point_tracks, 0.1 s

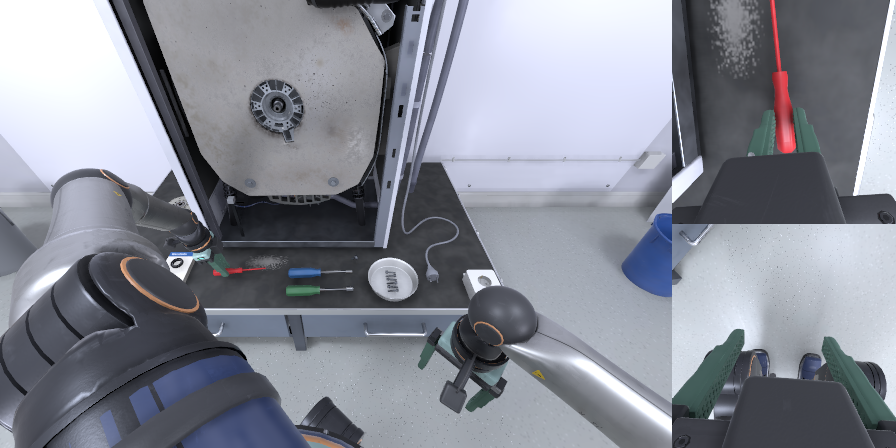R 189 269 484, 0 72 69, 71 49 -51, 80. L -335 136 860, 15 62 77, 14 76 -64, 18. Head 45 44. Camera 752, 0 -72 -69
0: (468.9, 352.8, 0.401)
1: (420.6, 359.6, 0.510)
2: (474.0, 405.2, 0.459)
10: (203.9, 246.1, 0.768)
11: (223.5, 273.6, 0.848)
12: (224.9, 262.8, 0.872)
head: (0.785, 0.768)

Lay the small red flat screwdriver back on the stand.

10: (204.4, 246.3, 0.769)
11: (224.2, 271.2, 0.855)
12: (225.0, 265.5, 0.867)
